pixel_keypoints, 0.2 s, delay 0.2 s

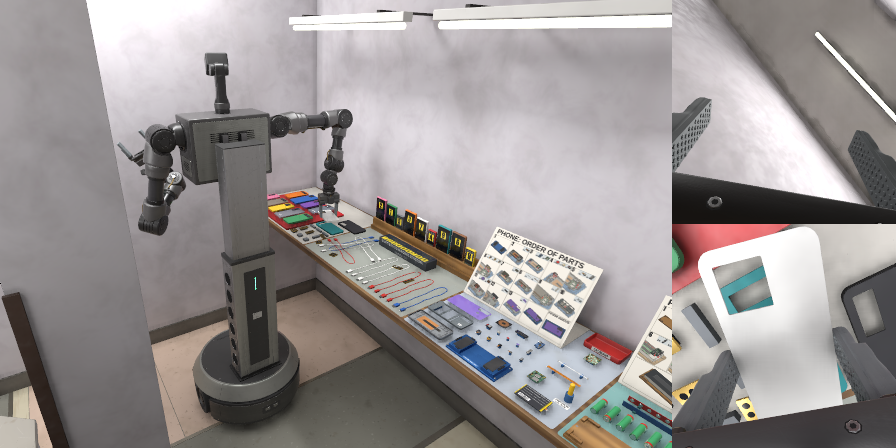R -41 -52 2323, -2 92 40, 94 -12 32, 74. L -908 -377 1876, -47 -67 -58, 88 -43 -21, 110. Base. Camera 1790, 2 -92 -40

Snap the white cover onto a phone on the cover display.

R490446525482475532497476516 L315402500 B500500500
